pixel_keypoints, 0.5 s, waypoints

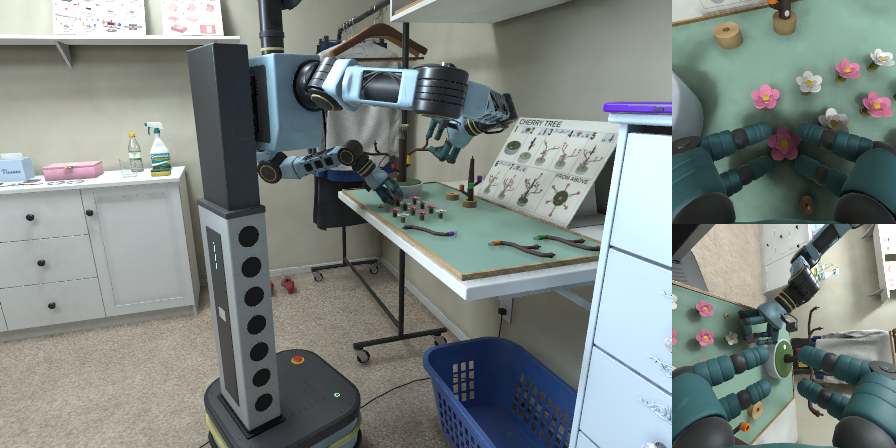R 266 -222 1192, -61 23 76, -10 -97 22, 24, tips 19 -20 109, 19 20 109, -19 21 109, -19 -21 109. L 205 -74 1353, 72 68 11, -13 29 -95, 21, tips 19 18 109, 19 -19 109, -19 -18 109, -19 19 109. Base. Camera 1168, -3 -96 -29

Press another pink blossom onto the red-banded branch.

R628356500593395499591369501t500500500i500500500m500500500r500500500 L542428499568469503568465496t500500500i500500500m500500500r500500500 B500500500
